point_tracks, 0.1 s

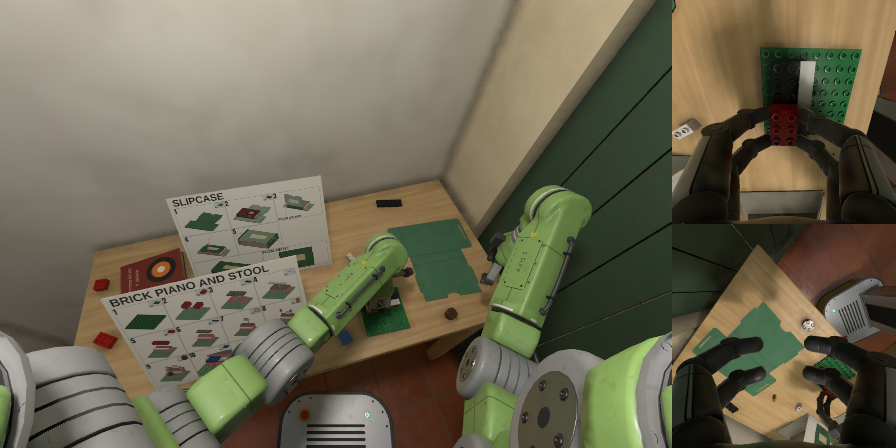R 392 120 725, 0 57 82, -49 72 -49, 40, tips 18 -28 131, 18 28 130, -18 28 130, -18 -28 131. L 109 208 839, 0 57 82, 19 81 -56, 25, tips 18 20 146, 18 -21 146, -18 -21 146, -18 20 146. Base. Head 0 55. Camera 863, 0 -57 -82
0: (517.4, 247.0, 0.626)
1: (495.2, 261.8, 0.740)
2: (489.8, 280.9, 0.710)
3: (0.018, -0.028, 0.131)
4: (0.018, 0.028, 0.130)
5: (-0.018, 0.028, 0.130)
6: (-0.018, -0.028, 0.131)
10: (377.7, 277.8, 0.741)
11: (374.9, 302.5, 0.827)
12: (370.7, 287.8, 0.852)
13: (0.018, 0.020, 0.146)
14: (0.018, -0.021, 0.146)
15: (-0.018, -0.021, 0.146)
16: (-0.018, 0.020, 0.146)
base: (0.000, 0.000, 0.000)
head: (0.000, 0.961)

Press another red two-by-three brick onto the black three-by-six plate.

0: (517.3, 247.0, 0.626)
1: (495.2, 261.7, 0.740)
2: (489.8, 280.9, 0.710)
10: (377.6, 278.8, 0.745)
11: (374.1, 300.8, 0.835)
12: (371.4, 290.9, 0.852)
13: (0.018, -0.005, 0.134)
14: (0.018, 0.015, 0.126)
15: (-0.018, 0.016, 0.126)
16: (-0.018, -0.016, 0.126)
head: (0.002, 0.960)
